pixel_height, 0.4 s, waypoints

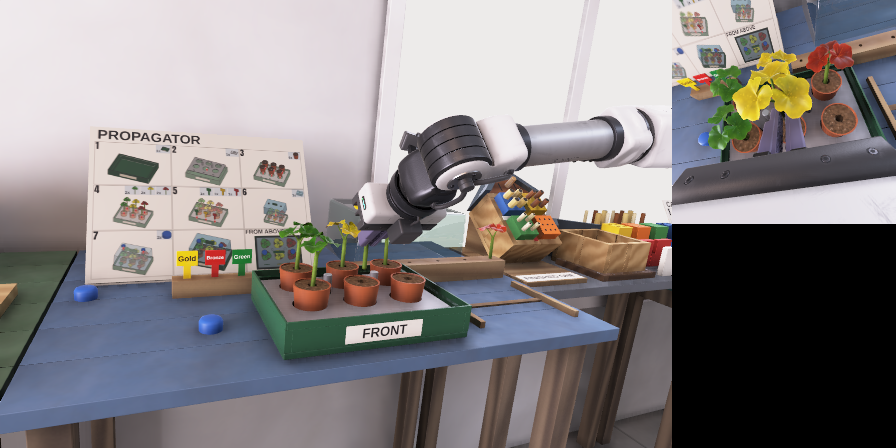R 63 158 652, -30 62 72, 93 1 37, 6. Base. Camera 301, 2 21 98, 100 -8 0

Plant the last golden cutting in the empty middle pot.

R368240137500500500501 B500500500
